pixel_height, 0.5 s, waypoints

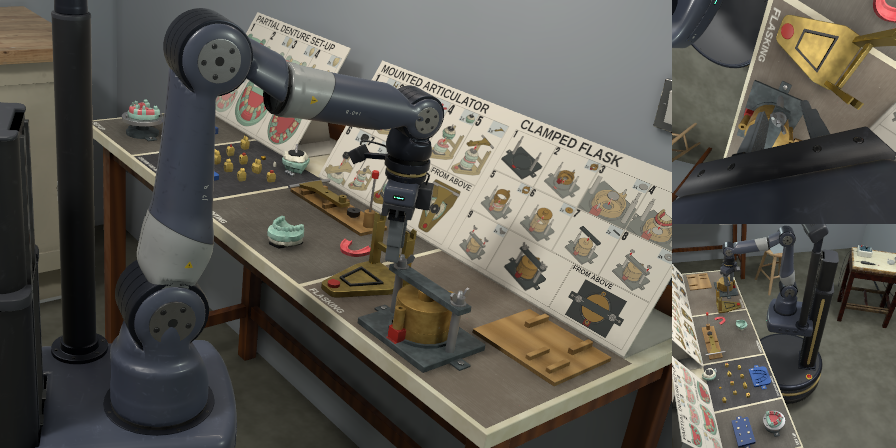R 154 569 1212, 0 100 0, 21 0 98, 49. Base. Camera 690, 4 41 91, 99 -10 0

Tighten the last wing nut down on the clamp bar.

R402251121500500500500 B500500500
